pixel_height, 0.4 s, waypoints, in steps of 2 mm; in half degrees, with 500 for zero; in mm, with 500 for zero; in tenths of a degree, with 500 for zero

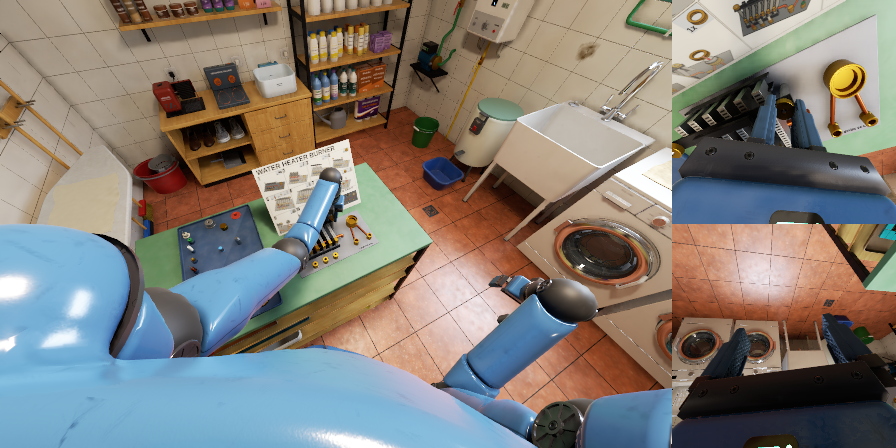R 481 611 185, 30 90 31, -70 -1 71, 94. L -18 763 559, 0 100 0, 99 0 -15, 23. Base. Camera 1718, 0 82 57, 100 0 0

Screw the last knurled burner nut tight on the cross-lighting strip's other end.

R512295553 L331217477500501500515 B500500500
